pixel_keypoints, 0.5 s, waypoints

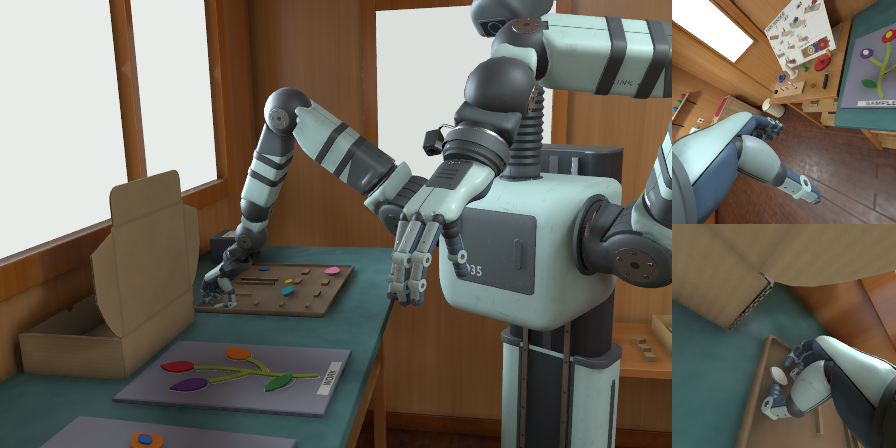R -264 189 1412, 2 98 22, -84 -10 54, 18, tips 13 17 91, 14 59 92, 6 36 62, -8 34 55. L 93 54 609, 3 98 21, 72 -17 67, 81, tips 13 10 103, 18 -89 104, 3 -89 105, -11 -90 102. Base. Camera 475, -3 -98 -21

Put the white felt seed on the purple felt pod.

R380547500388625501378621499t500503499i500494499m500500496r500500497 L593397500624564500560599500 B500500500
